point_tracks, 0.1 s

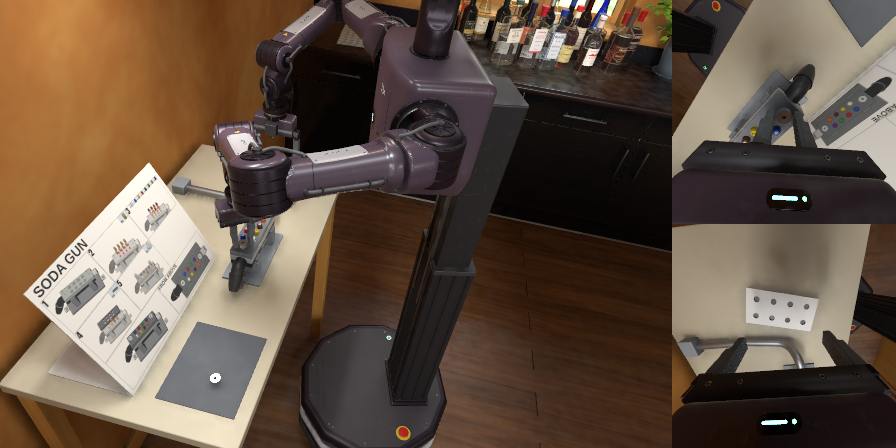R -176 -207 1424, -9 75 65, 97 22 -11, 110. L -225 40 1190, -9 75 65, -91 21 -36, 27. Base. Camera 1812, 9 -75 -66
0: (274.5, 114.2, 1.345)
1: (252.7, 146.9, 1.431)
2: (295.6, 155.9, 1.416)
10: (239.9, 200.7, 1.111)
11: (232.3, 241.6, 1.181)
12: (251.2, 237.3, 1.198)
base: (0.000, 0.000, 0.000)

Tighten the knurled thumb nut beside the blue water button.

0: (274.6, 114.4, 1.345)
1: (252.8, 147.1, 1.431)
2: (295.7, 156.0, 1.417)
10: (239.5, 201.1, 1.111)
11: (234.3, 244.7, 1.175)
12: (248.6, 235.1, 1.204)
